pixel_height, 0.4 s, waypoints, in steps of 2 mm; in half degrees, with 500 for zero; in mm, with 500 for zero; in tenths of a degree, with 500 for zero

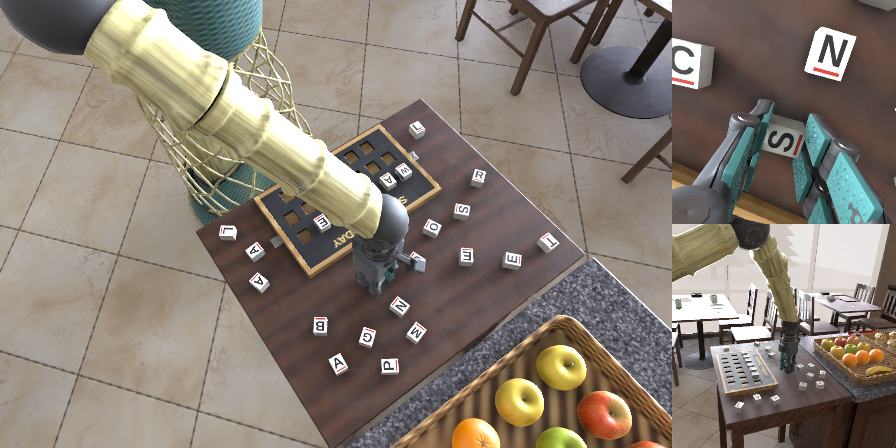R 41 868 332, 0 100 -1, -67 -1 -74, 29. Base. Camera 1768, -4 89 46, 100 4 0

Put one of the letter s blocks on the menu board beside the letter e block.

R375275455500500500491 B500500500
